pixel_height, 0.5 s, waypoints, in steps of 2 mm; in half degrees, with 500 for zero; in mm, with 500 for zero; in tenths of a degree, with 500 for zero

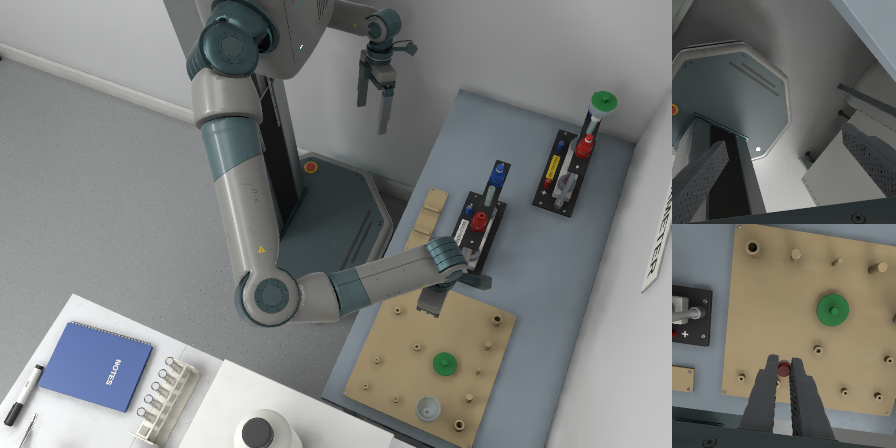R 132 1395 489, 1 100 0, -41 1 -91, 14. L 5 1472 1059, -13 92 -36, 38 -29 -88, 128. Base. Camera 2309, -5 89 45, 100 6 0

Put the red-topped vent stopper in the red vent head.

R469232515499500501486 L370115419500500500500 B500500500
